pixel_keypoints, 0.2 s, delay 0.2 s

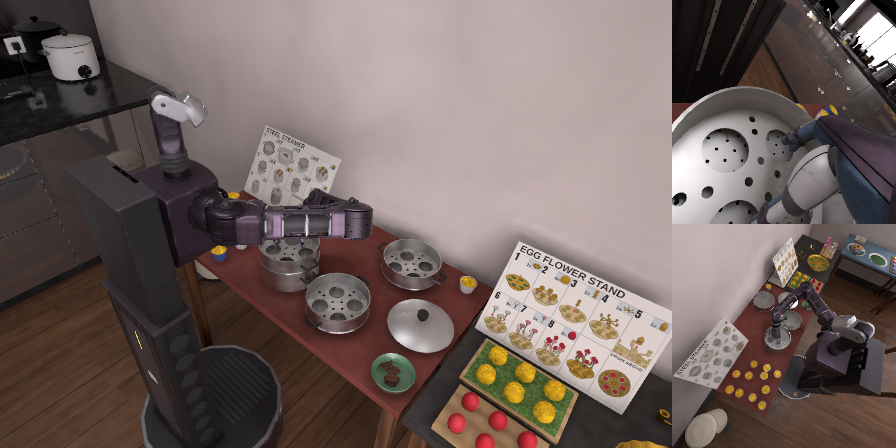R -154 67 1402, -4 79 61, -99 -9 5, 79, tips 12 -6 104, 20 85 106, 5 85 105, -8 34 55, -18 33 49. Base. Camera 1044, 4 -79 -61

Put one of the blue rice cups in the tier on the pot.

R453458492467506488442498497t500500501i500500500m500500500r500500501l501500501 B500500500
